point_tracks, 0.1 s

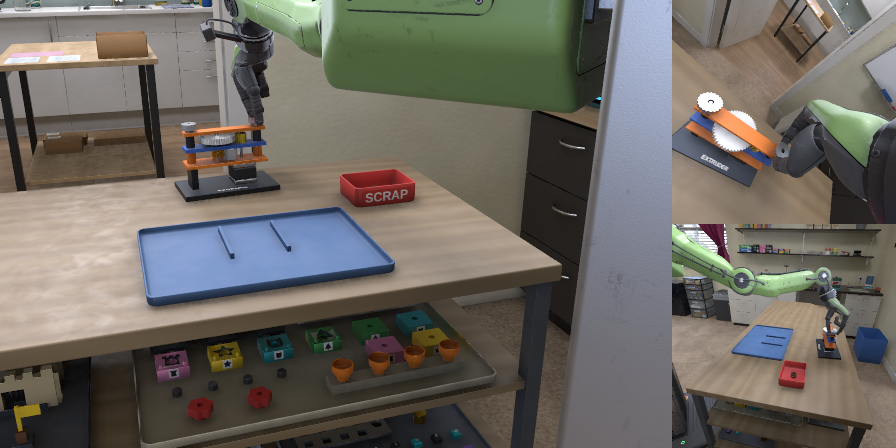R -142 -191 1230, 20 93 31, -35 -23 91, 10, tips 15 29 124, 15 65 125, 6 44 63, -10 42 57. Base. Camera 1245, -1 -93 -36
0: (238.5, 47.1, 1.193)
1: (257.0, 115.9, 1.216)
2: (252.9, 114.5, 1.244)
3: (0.015, 0.029, 0.124)
4: (0.015, 0.065, 0.125)
5: (0.006, 0.044, 0.063)
6: (-0.010, 0.042, 0.057)
base: (0.000, 0.000, 0.000)

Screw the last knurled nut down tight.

0: (255.4, 45.4, 1.200)
1: (255.4, 115.7, 1.221)
2: (256.7, 114.6, 1.240)
3: (0.016, 0.042, 0.121)
4: (0.017, 0.052, 0.122)
6: (-0.010, 0.042, 0.056)
